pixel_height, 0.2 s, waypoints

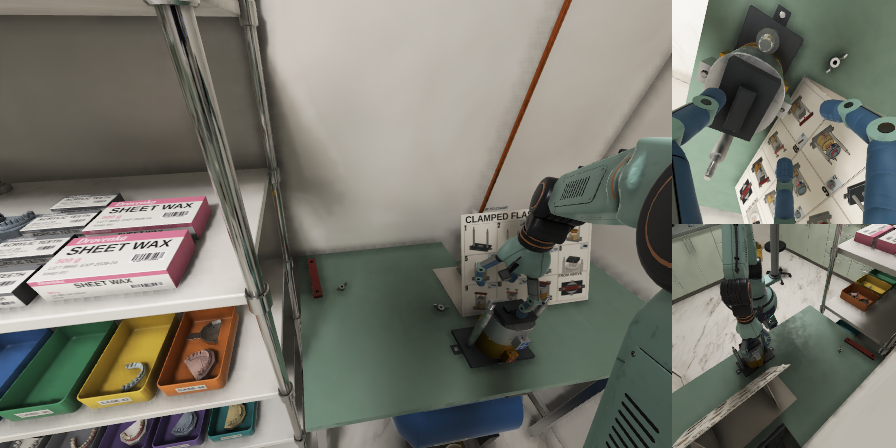R 400 482 393, 1 100 6, -12 -6 99, 88, tips 0 -66 147, 39 23 147, -39 23 147. Base. Camera 663, 0 60 80, 100 0 0

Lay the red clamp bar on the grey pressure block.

R484267205520509495510t500504500i509505499m492505500 B500500500
